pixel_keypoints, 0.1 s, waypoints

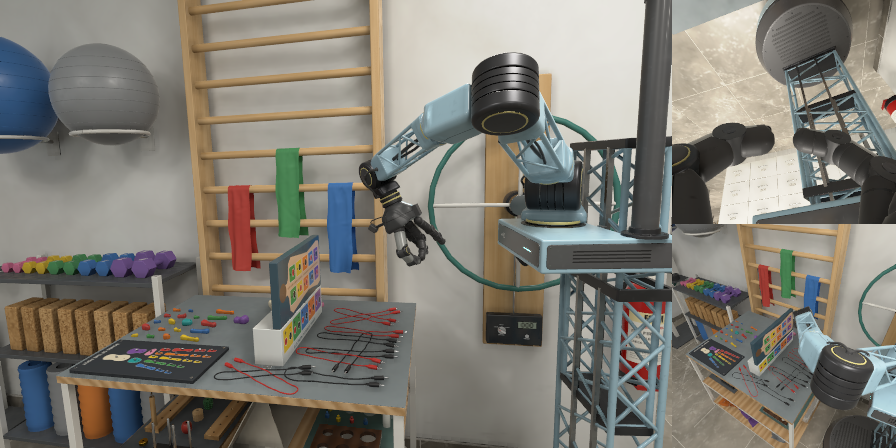R 236 104 1182, 43 90 0, 52 -25 82, 15, tips 0 -21 158, 30 125 157, 0 18 160, -30 125 156. Camera 1394, -4 -99 -15

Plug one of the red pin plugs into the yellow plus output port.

R543541522559601525563596519t500500499i500500500m500500500r500500500
